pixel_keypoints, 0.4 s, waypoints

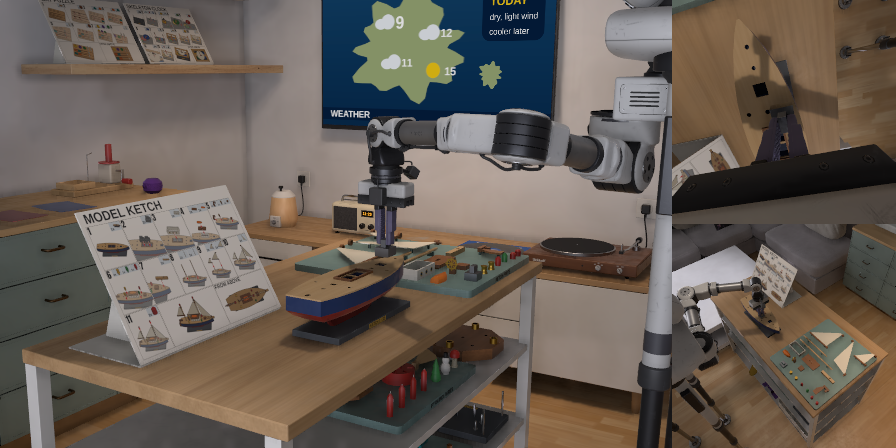R 105 30 1679, 0 98 20, 84 10 -53, 12. Base. Camera 521, 0 -98 -19

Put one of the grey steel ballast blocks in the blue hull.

R517443463512529461521530465 B500500500
